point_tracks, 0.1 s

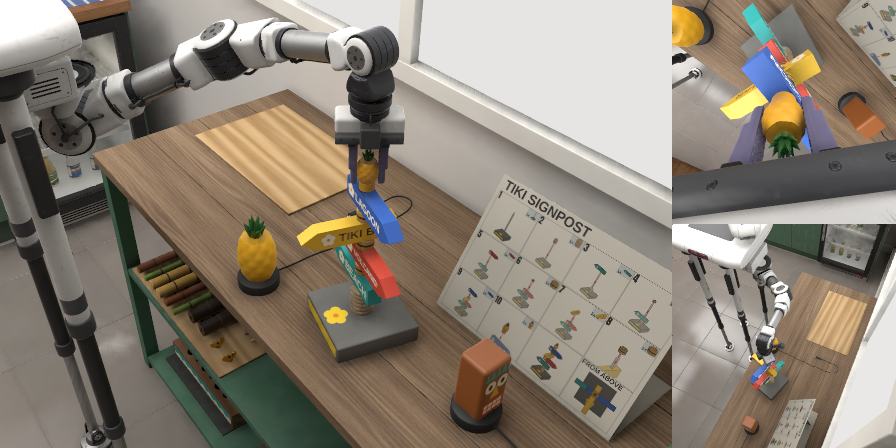R 54 -84 1217, 0 79 61, 100 0 1, 36. Base. Camera 1035, 1 -79 -61
0: (368.7, 111.2, 1.144)
1: (350.1, 173.8, 1.216)
2: (382.9, 173.8, 1.217)
base: (0.000, 0.000, 0.000)

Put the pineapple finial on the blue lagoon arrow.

0: (368.7, 112.5, 1.146)
1: (360.9, 173.5, 1.223)
2: (372.0, 175.8, 1.217)
